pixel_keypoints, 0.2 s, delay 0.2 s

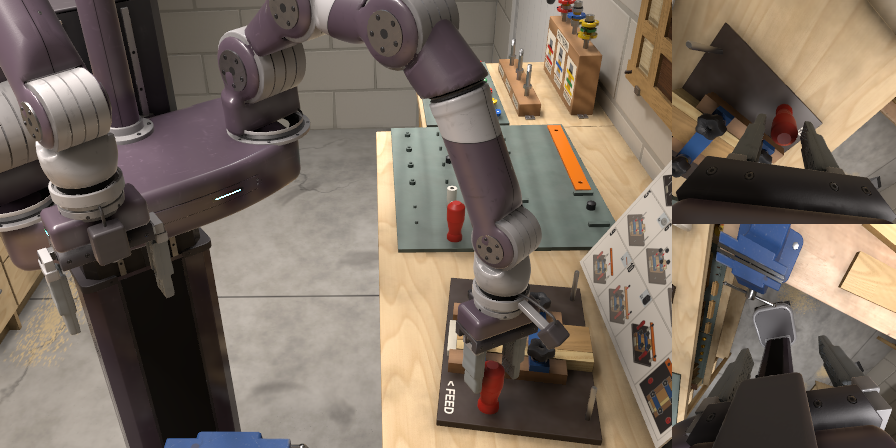R -237 83 756, 4 84 54, -84 33 -44, 94. L 212 203 945, 5 84 54, -92 25 -31, 49. Base. Camera 1630, -4 -84 -54

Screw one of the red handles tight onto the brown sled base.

R258472500 L661618500641728504666713495 B500500500
